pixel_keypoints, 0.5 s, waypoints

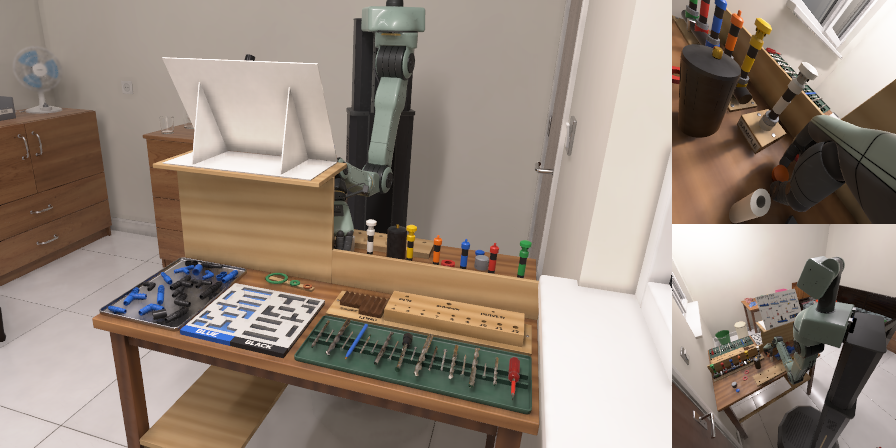R 20 99 1508, -2 94 35, 9 35 -93, 12, tips 20 35 149, 21 80 150, 8 52 89, -14 48 80. Base. Camera 642, 2 -94 -35

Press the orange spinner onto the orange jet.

R509475492507531488508534495t500512496i501489497m500500493r500500494 B500500500
